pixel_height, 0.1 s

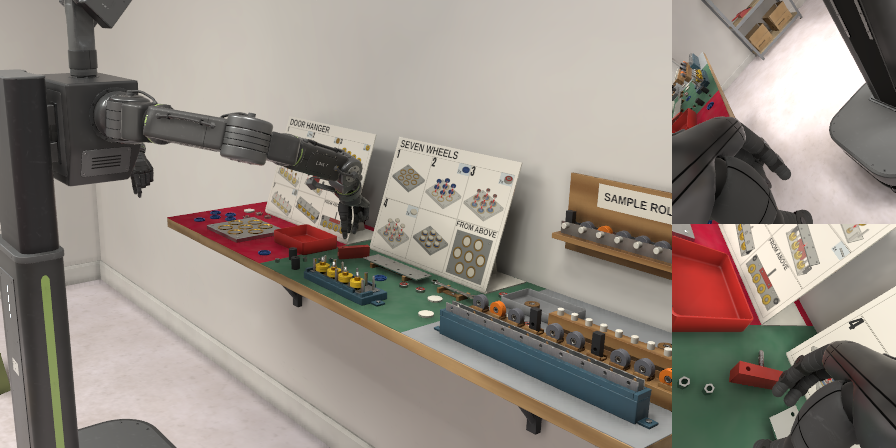R 34 549 1925, -1 100 -2, 32 2 95, 37, tips 13 14 105, 20 63 105, 5 64 105, -8 34 55, -18 33 50. L -587 562 2384, 0 100 0, -47 0 88, 18, tips 13 -18 104, 13 -61 106, 6 -37 62, -8 -34 55, -18 -33 50. Base. Camera 640, 0 27 96, 100 -1 0

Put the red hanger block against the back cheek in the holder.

R351236060502457499499t500501500i500500500m500500500r500499500l500500501 L137191078500500500499t500500500i500500500m500500500r500500499l500500500 B500500500
